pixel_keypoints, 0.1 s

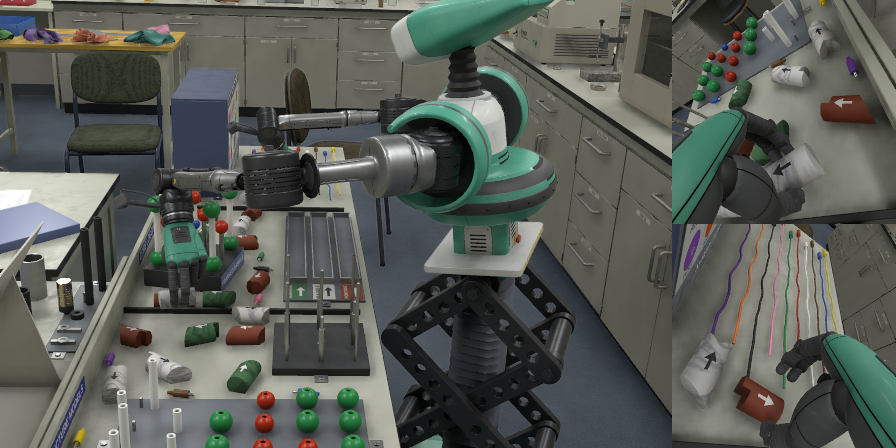R -165 -107 2246, -3 93 36, 26 -34 90, 50, tips 15 14 124, 24 80 125, 6 80 125, -10 41 66, -21 39 59. L -303 137 1590, -4 93 36, -33 -35 88, 32, tips 15 -23 124, 24 -70 125, 6 -70 125, -10 -41 57, -22 -41 52. Base. Camera 1562, 3 -93 -36

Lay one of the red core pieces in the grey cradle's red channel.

R439375500434446498442434502t500499500i500500500m500500500r500500500l500500500 L345506503348586500347598507t500489498i500505499m500505498r500500500l500499499 B500500500
